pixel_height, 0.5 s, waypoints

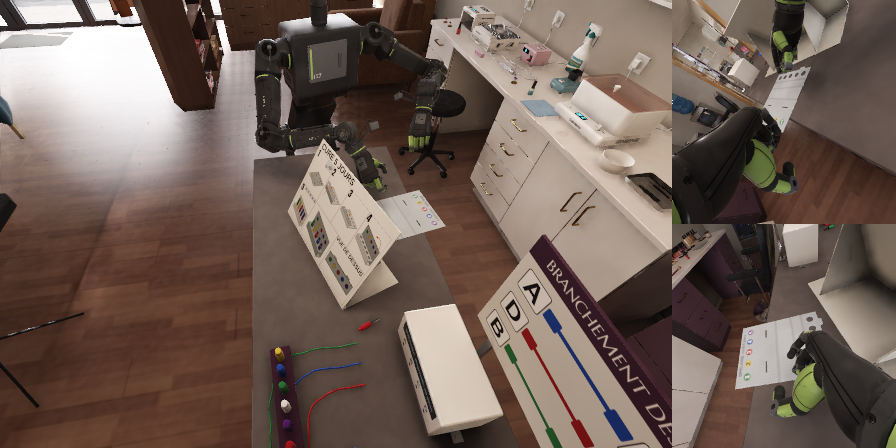R 181 752 838, 72 68 16, -2 25 -97, 30, tips 16 16 107, 16 78 107, 6 44 74, -10 40 66, -21 39 60. L 301 749 1009, 8 99 -14, 34 11 93, 29, tips 15 -16 107, 16 -77 108, 6 -43 74, -10 -40 66, -21 -39 60. Base. Camera 842, 0 76 65, 100 0 0

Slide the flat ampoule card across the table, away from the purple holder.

R394198048474508514501t500499500i500500501m500500500r500500500l500500500 L411162035501505494500t500500499i500500500m500500500r500500500l500500500
